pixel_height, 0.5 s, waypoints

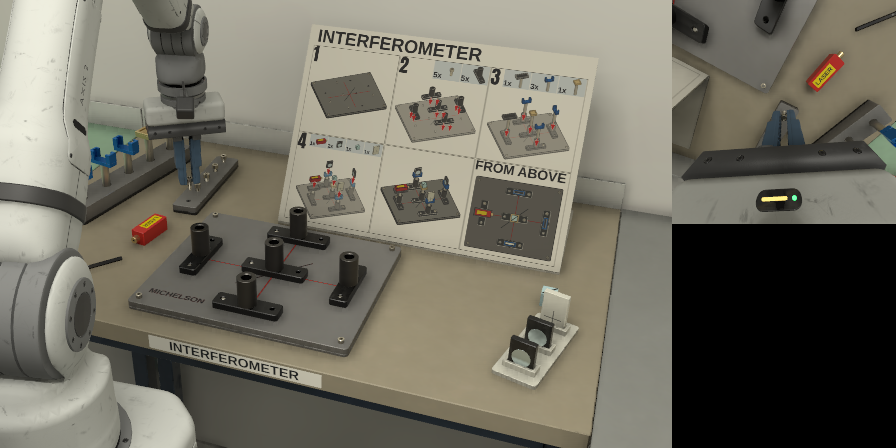R -212 602 1184, 0 100 0, -96 0 -28, 8. Base. Camera 670, 1 50 87, 100 -1 0

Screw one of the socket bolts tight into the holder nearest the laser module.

R196186072500388499492 B500500500
